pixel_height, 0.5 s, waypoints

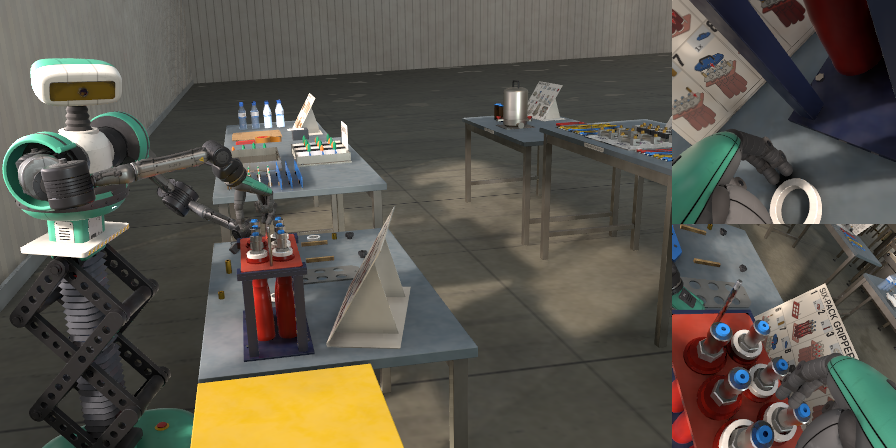R -230 465 1646, 0 100 0, 70 0 71, 59, tips 15 10 124, 24 83 125, 6 83 125, -10 41 66, -21 39 60. L -221 785 1954, 0 100 -1, -93 1 37, 57, tips 15 -11 124, 24 -83 126, 6 -83 125, -10 -40 66, -21 -39 59. Base. Camera 799, -2 28 96, 100 5 0

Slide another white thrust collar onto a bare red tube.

R254221334500500500501t500500500i500500500m500500500r500500499l500500500 L277294013500500501476t500494500i500509500m500509500r500500500l500500500 B500500500
